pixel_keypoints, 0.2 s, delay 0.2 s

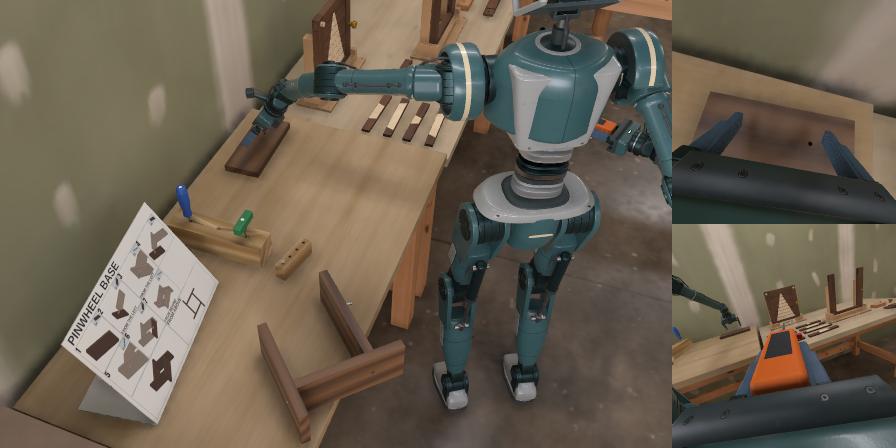R 725 -281 2044, -79 -42 45, 61 -57 55, 42. L -252 -287 2227, -53 45 72, 34 -66 67, 110. Base. Camera 2240, -2 -71 -71

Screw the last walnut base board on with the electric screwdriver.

R793374500749358501756345498 L430339515421353514404390515
